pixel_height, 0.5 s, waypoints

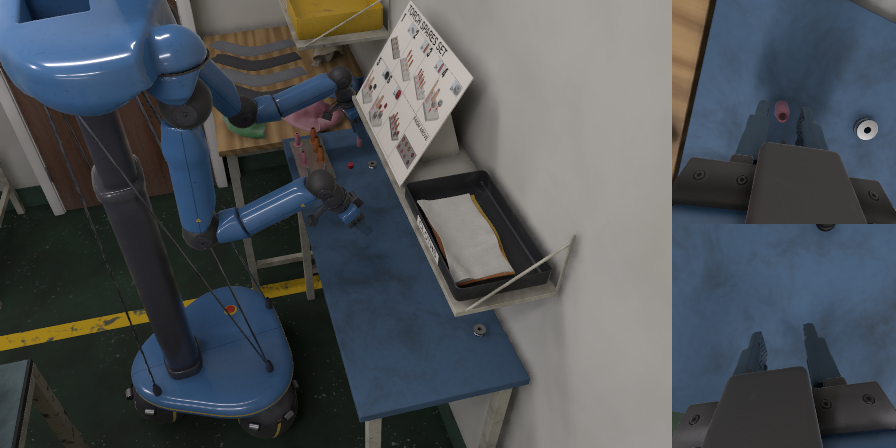R 28 1117 1208, 46 86 24, 46 0 -89, 42. L 33 1138 1695, 25 96 11, 39 0 -92, 32. Base. Camera 1196, -3 68 74, 100 4 0

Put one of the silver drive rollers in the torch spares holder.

R399269065499534501502 L359135042500500500500 B500500500
